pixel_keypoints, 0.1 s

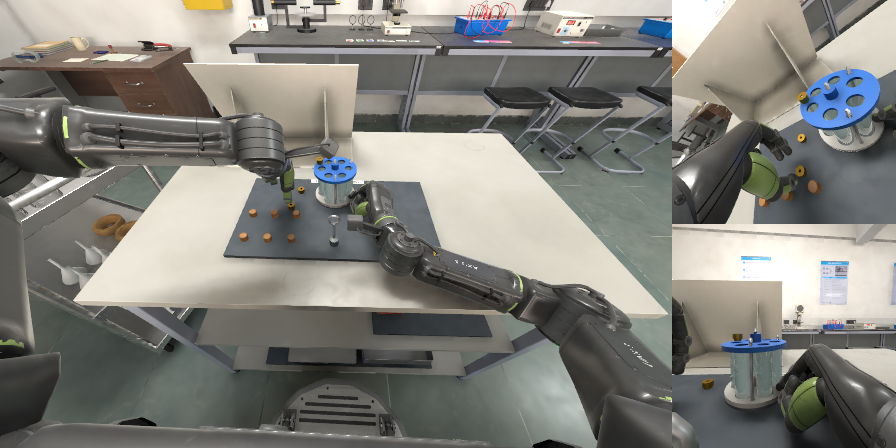R 42 -67 599, -52 -9 85, 35 -93 11, 0, tips 21 44 81, 17 51 125, 6 43 74, -10 41 66, -22 39 60. L -113 -76 553, -2 61 80, 16 79 -60, 27, tips 15 -26 125, 24 -68 126, 6 -68 125, -10 -41 66, -22 -39 59. Base. Head 2 48. Camera 1275, 0 -67 -74

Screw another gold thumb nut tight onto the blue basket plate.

R547461511513469508517454510t500500500i499503500m500500500r500499501l500500501 L443390516453465514452444513t500500500r500500500l501500499 B500500500
